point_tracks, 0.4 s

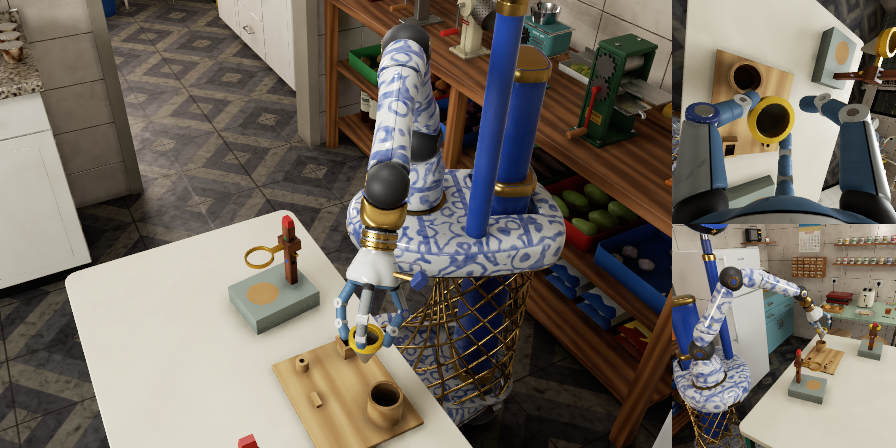R 47 186 1086, -14 99 8, -94 -11 -32, 54, tips 0 -39 147, 24 14 144, -32 21 146. Base. Camera 995, 0 -79 -62
0: (374.3, 264.6, 1.077)
1: (384.7, 337.8, 1.098)
2: (342.5, 335.5, 1.075)
3: (0.000, -0.039, 0.147)
4: (0.024, 0.014, 0.144)
5: (-0.032, 0.021, 0.146)
base: (0.000, 0.000, 0.000)

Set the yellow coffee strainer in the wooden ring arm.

0: (339.0, 219.9, 1.109)
1: (340.2, 291.7, 1.129)
2: (306.2, 285.4, 1.118)
3: (0.000, -0.032, 0.145)
5: (-0.027, 0.011, 0.144)
